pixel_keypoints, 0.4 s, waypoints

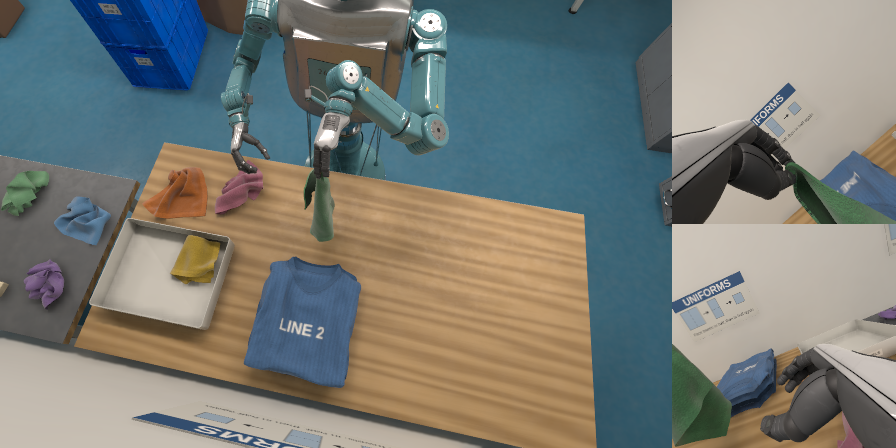R -244 -197 1156, 73 67 17, -60 73 -33, 45, tips 15 17 124, 21 76 125, 4 76 125. L -33 -128 882, -9 79 60, 18 -58 79, 0, tips 14 -44 122, 22 -57 126, 4 -48 122. Base. Camera 1982, -1 -37 -93

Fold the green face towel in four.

R394367500429398499417415501t500500500i500499500m500500500 L489350500t503481490i498519492m500501499 B500500500
